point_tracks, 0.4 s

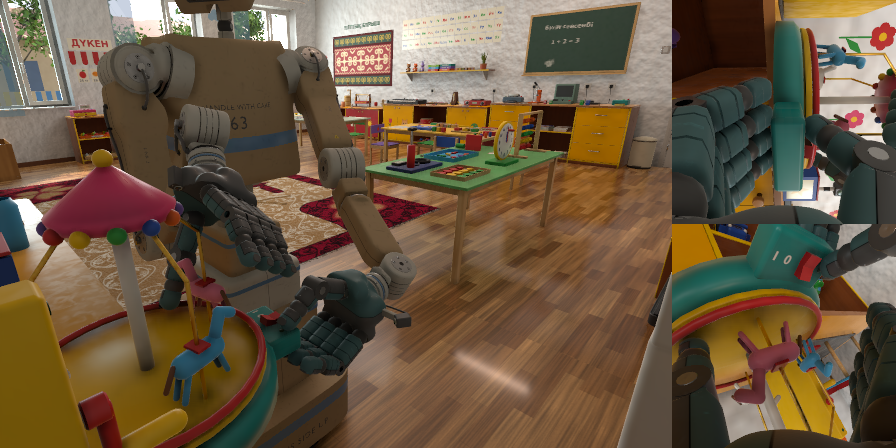R -174 75 580, 20 90 -38, 87 -35 -36, 156, tips 0 -96 181, 43 93 184, 14 93 184, -14 93 184, -43 93 184. L -64 175 617, -68 27 -68, -2 -94 -34, 30, tips 0 34 180, 43 -23 183, 14 -23 183, -14 -23 183, -43 -23 183. Camera 1107, -2 -94 -34
0: (209.7, 202.3, 0.626)
1: (172.7, 291.7, 0.612)
2: (264.9, 255.5, 0.549)
3: (0.000, -0.096, 0.181)
4: (0.043, 0.093, 0.184)
5: (0.014, 0.093, 0.184)
6: (-0.014, 0.093, 0.184)
7: (-0.043, 0.093, 0.184)
10: (345.0, 304.4, 0.699)
11: (292.8, 322.0, 0.608)
12: (294.8, 349.3, 0.626)
13: (0.000, 0.034, 0.180)
14: (0.043, -0.023, 0.183)
15: (0.014, -0.023, 0.183)
16: (-0.014, -0.023, 0.183)
17: (-0.043, -0.023, 0.183)

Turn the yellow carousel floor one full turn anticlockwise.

0: (209.3, 202.9, 0.627)
1: (171.5, 291.8, 0.613)
2: (263.2, 256.8, 0.549)
3: (0.000, -0.097, 0.180)
10: (344.8, 304.1, 0.699)
11: (293.0, 325.7, 0.610)
12: (294.3, 345.0, 0.623)
13: (0.000, 0.019, 0.175)
14: (0.043, -0.015, 0.181)
15: (0.014, -0.015, 0.181)
16: (-0.014, -0.015, 0.181)
17: (-0.043, -0.015, 0.181)
